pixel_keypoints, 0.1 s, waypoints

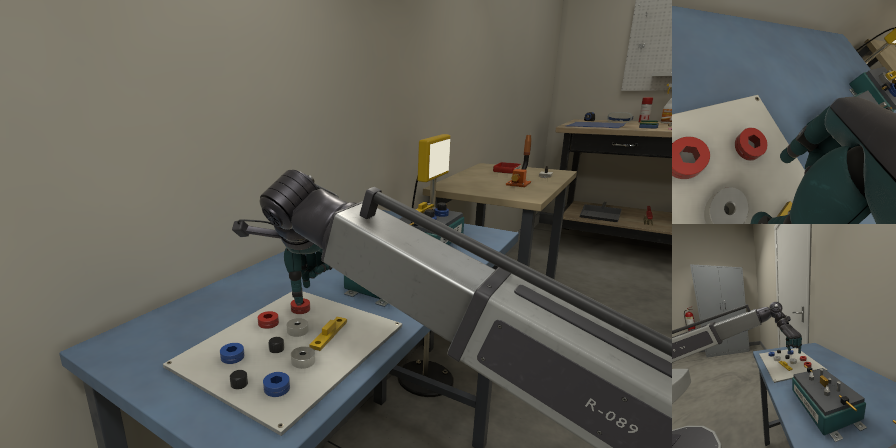R -61 120 834, 3 95 31, 15 -31 94, 28, tips 16 15 122, 15 80 123, 6 36 87, -8 31 79, -18 32 70. Base. Camera 1255, -2 -95 -31

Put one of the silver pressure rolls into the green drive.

R456534496457635496461616497t500500500i500500500m500500500r500500499l500500501 B499500500
